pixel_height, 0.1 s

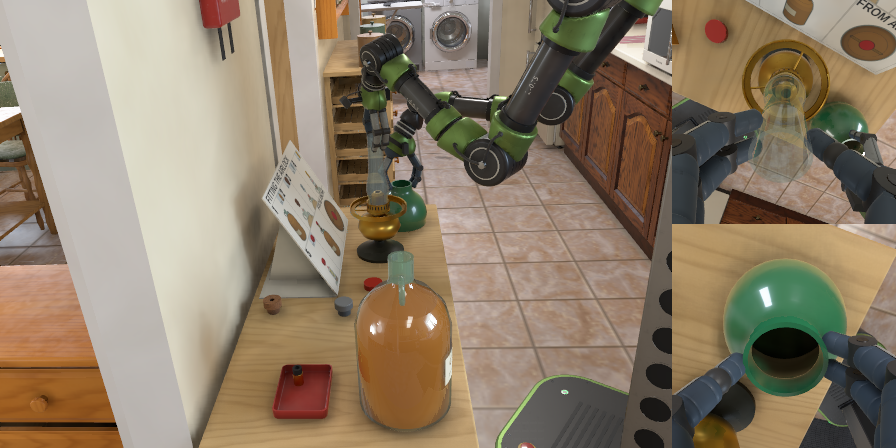R 140 653 1612, 0 100 0, 95 0 31, 54, tips 0 -36 146, 12 36 147, -12 35 147. L 63 466 1430, 0 100 0, -29 0 96, 31, tips 0 24 145, 12 -24 146, -12 -23 146. Base. Camera 777, -3 43 90, 100 7 0

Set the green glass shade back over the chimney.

R400183123500500500485t500509498i500493498m500494498 L374144304500500500485t500488497i500511497m500510498 B500500500
